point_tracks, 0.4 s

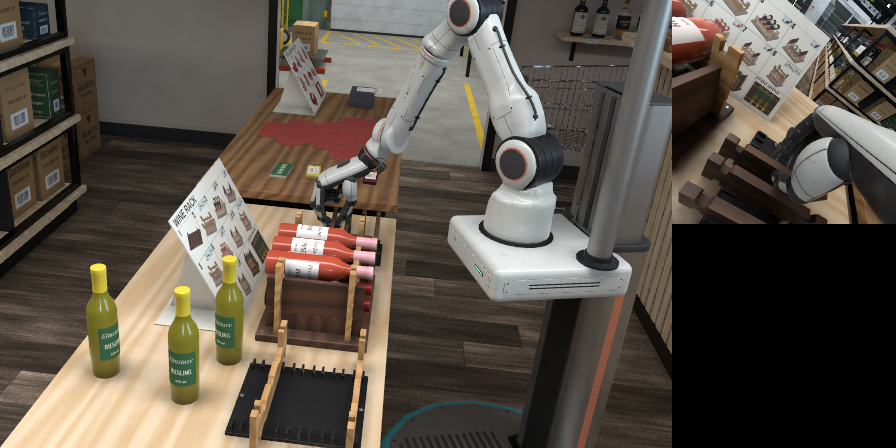R -9 -9 1980, -9 91 40, -99 -12 7, 7, tips 21 52 175, 34 79 178, 9 81 176, -14 57 92, -30 56 83. Base. Camera 897, 6 -91 -41
0: (335.5, 179.7, 1.932)
1: (336.5, 220.5, 1.979)
2: (327.0, 219.3, 1.981)
3: (0.021, 0.052, 0.175)
4: (0.034, 0.079, 0.178)
5: (0.009, 0.081, 0.176)
6: (-0.014, 0.057, 0.092)
7: (-0.030, 0.056, 0.083)
base: (0.000, 0.000, 0.000)

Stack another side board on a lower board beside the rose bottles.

0: (336.3, 169.7, 1.920)
1: (336.2, 210.8, 1.968)
2: (329.0, 209.9, 1.969)
3: (0.025, 0.088, 0.160)
4: (0.029, 0.057, 0.168)
5: (0.008, 0.067, 0.168)
6: (-0.014, 0.057, 0.086)
7: (-0.029, 0.057, 0.077)
